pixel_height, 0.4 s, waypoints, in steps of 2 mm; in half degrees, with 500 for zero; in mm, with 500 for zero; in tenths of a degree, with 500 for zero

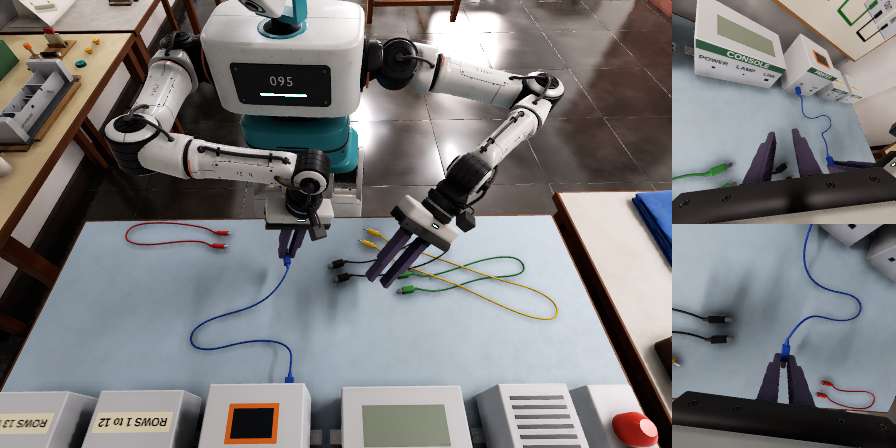R -119 676 395, -29 96 -5, -94 -29 -19, 13. L 82 625 304, -59 66 -46, -77 -64 5, 30. Base. Camera 1544, -1 82 57, 100 1 0

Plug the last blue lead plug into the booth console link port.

R298256439494436511487 L379276459500500500500 B499500500
